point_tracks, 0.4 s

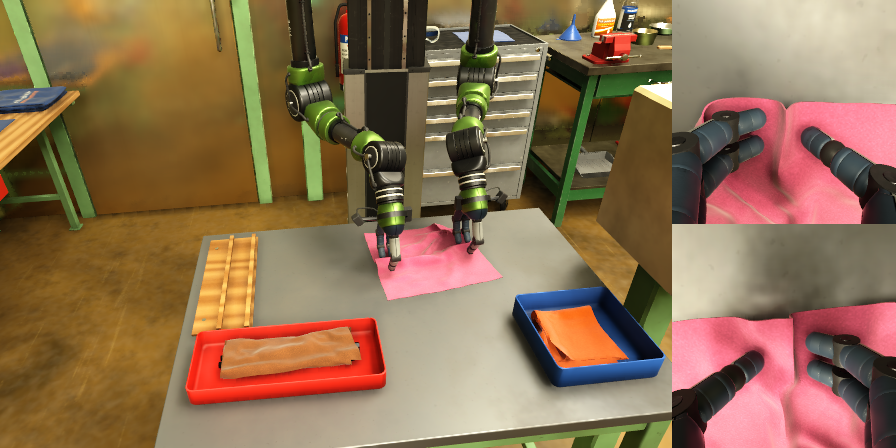R 124 80 1149, 3 83 55, -16 -54 83, 31, tips 0 -24 145, 12 25 146, -12 25 146. L 314 46 1189, 3 83 55, 19 54 -82, 26, tips 0 21 145, 12 -22 146, -12 -22 146. Base. Camera 1560, -4 -84 -54
0: (389.8, 213.8, 1.083)
1: (391.2, 264.3, 1.128)
2: (385.8, 251.1, 1.170)
3: (0.000, -0.024, 0.145)
4: (0.012, 0.025, 0.146)
5: (-0.012, 0.025, 0.146)
10: (472.1, 198.9, 1.123)
11: (470.0, 247.6, 1.170)
12: (462.2, 236.6, 1.208)
13: (0.000, 0.021, 0.145)
14: (0.012, -0.022, 0.146)
15: (-0.012, -0.022, 0.146)
base: (0.000, 0.000, 0.000)

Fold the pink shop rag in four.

0: (389.8, 214.8, 1.084)
1: (389.7, 261.6, 1.140)
2: (387.1, 255.3, 1.160)
3: (0.000, -0.010, 0.143)
4: (0.012, 0.012, 0.144)
5: (-0.012, 0.012, 0.144)
10: (472.1, 200.1, 1.124)
11: (467.8, 245.5, 1.182)
12: (464.2, 240.5, 1.199)
13: (0.000, 0.009, 0.142)
14: (0.012, -0.010, 0.144)
15: (-0.012, -0.010, 0.144)
